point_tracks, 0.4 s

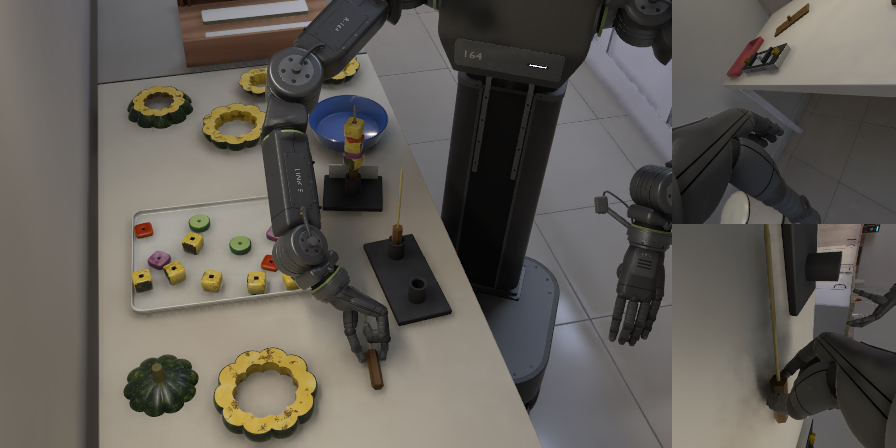R 53 207 1278, 10 99 -2, 97 -10 21, 8, tips 13 28 105, 12 60 107, 5 37 62, -8 34 56, -18 32 50. L 438 136 1245, 0 72 70, 31 -66 68, 81, tips 13 10 103, 18 -89 104, 3 -90 105, -11 -90 102, -24 -88 86. Base. Camera 1850, 0 -72 -70
0: (360.9, 278.2, 1.280)
1: (360.1, 354.6, 1.275)
2: (377.2, 352.3, 1.281)
3: (0.013, 0.028, 0.105)
4: (0.012, 0.060, 0.107)
5: (0.005, 0.037, 0.062)
6: (-0.008, 0.034, 0.056)
7: (-0.018, 0.032, 0.050)
10: (638.5, 257.9, 1.161)
11: (620.1, 287.8, 1.279)
12: (615.6, 335.8, 1.211)
13: (0.013, 0.010, 0.103)
14: (0.018, -0.089, 0.104)
15: (0.003, -0.090, 0.105)
16: (-0.011, -0.090, 0.102)
17: (-0.024, -0.088, 0.086)
base: (0.000, 0.000, 0.000)

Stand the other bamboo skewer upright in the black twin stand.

0: (360.5, 275.2, 1.273)
1: (361.4, 351.7, 1.270)
2: (373.6, 350.1, 1.274)
3: (0.013, 0.034, 0.103)
4: (0.014, 0.048, 0.104)
6: (-0.008, 0.034, 0.055)
7: (-0.017, 0.032, 0.050)
10: (638.2, 258.8, 1.161)
11: (619.9, 288.5, 1.279)
12: (615.4, 336.6, 1.211)
